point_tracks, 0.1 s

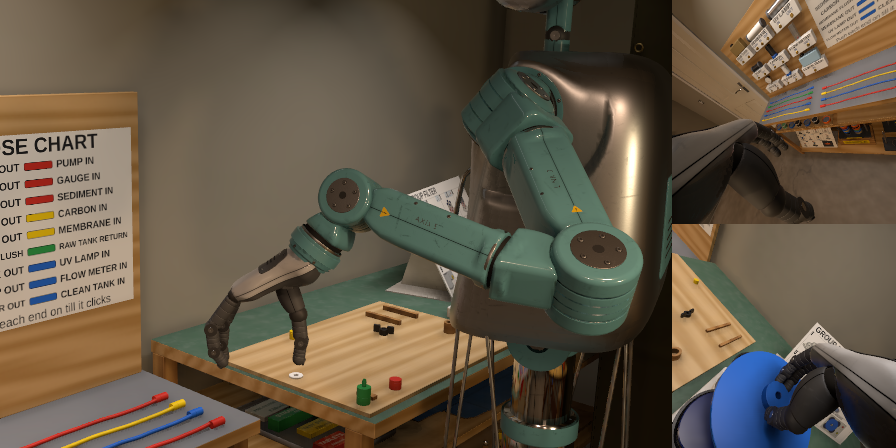R 414 -7 2107, -3 98 20, -84 -13 52, 31, tips 15 24 124, 24 70 125, 6 70 125. L -91 159 1063, -3 98 20, 100 2 8, 77, tips 15 -1 124, 24 -93 126, 7 -93 126. Base. Camera 658, 3 -98 -21
0: (509.8, 170.8, 2.082)
1: (516.4, 221.4, 2.093)
2: (496.3, 218.6, 2.120)
3: (0.015, 0.024, 0.124)
4: (0.024, 0.070, 0.125)
5: (0.006, 0.070, 0.125)
10: (261.7, 257.8, 1.039)
11: (299.8, 353.5, 1.067)
12: (220.1, 353.1, 1.059)
13: (0.015, -0.001, 0.124)
14: (0.024, -0.093, 0.126)
15: (0.007, -0.093, 0.126)
base: (0.000, 0.000, 0.000)

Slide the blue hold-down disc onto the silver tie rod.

0: (509.4, 177.1, 2.085)
1: (513.0, 227.1, 2.100)
2: (498.8, 225.0, 2.120)
3: (0.017, 0.040, 0.120)
4: (0.023, 0.062, 0.123)
5: (0.006, 0.063, 0.123)
10: (261.7, 257.9, 1.038)
11: (299.8, 353.6, 1.067)
12: (220.1, 353.2, 1.059)
14: (0.024, -0.094, 0.126)
